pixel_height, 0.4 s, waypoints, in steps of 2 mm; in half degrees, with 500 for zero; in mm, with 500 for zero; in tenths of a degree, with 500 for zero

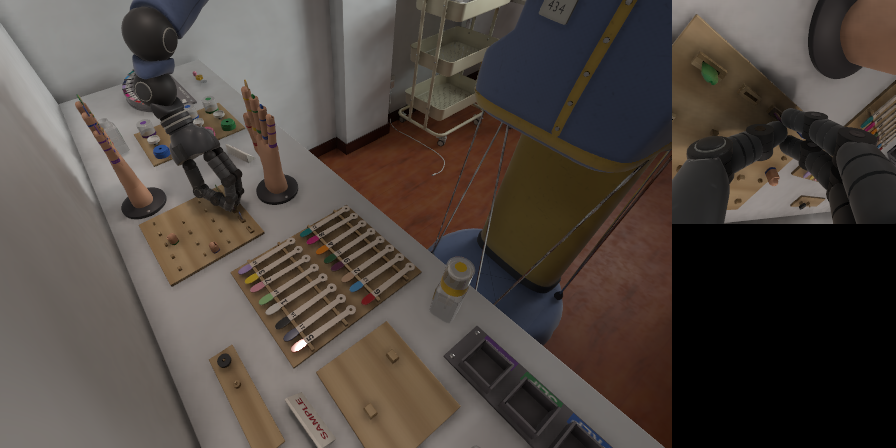R -272 544 557, 38 85 -37, 89 -44 -8, 0, tips 0 -8 176, 15 7 178, -15 6 177. Base. Camera 1365, -4 75 66, 100 5 0

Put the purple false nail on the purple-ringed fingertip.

R226199413501500500500t500509496i500492496m500493497 B500500500
